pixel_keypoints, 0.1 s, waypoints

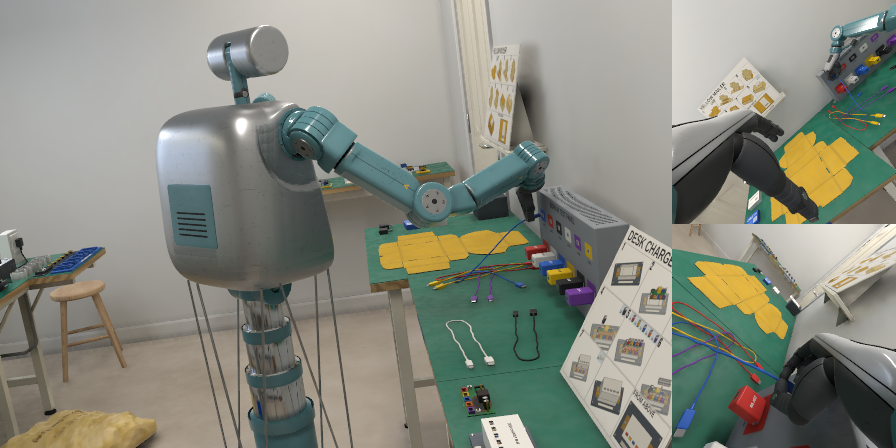R 497 -8 2025, 25 91 33, 5 -35 93, 0, tips 19 39 106, 19 53 108, 7 44 69. L -37 -208 2325, 40 90 18, -92 39 9, 96, tips 15 12 123, 21 -106 124, 4 -106 125. Base. Camera 1424, -15 -97 -20

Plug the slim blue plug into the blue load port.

R682429500691496500689492500t499506497i501494496m500500499 L470337500 B500500500
